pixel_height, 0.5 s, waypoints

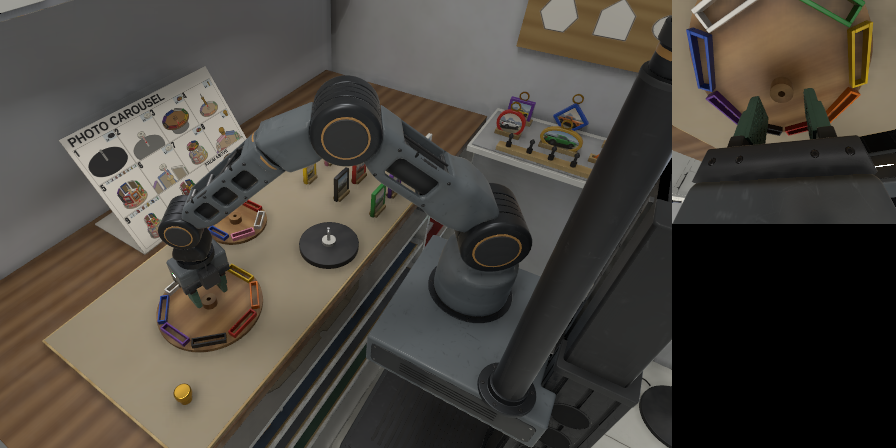R -263 707 551, 0 100 0, 74 0 67, 46. Base. Camera 770, -1 69 72, 100 1 0

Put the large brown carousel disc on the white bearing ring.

R207296040500500500500 B500500500
